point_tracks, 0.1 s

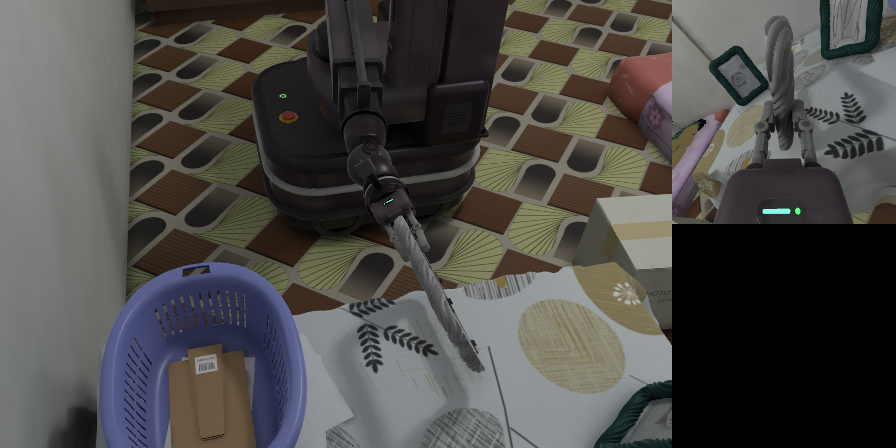R 112 35 922, 29 67 -68, -87 48 11, 17. Camera 773, 0 -72 -70
0: (383.9, 193.6, 1.004)
1: (423.6, 240.8, 0.920)
2: (401.3, 253.0, 0.924)

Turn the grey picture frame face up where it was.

0: (385.9, 197.5, 0.996)
1: (421.8, 249.6, 0.916)
2: (408.7, 253.6, 0.913)
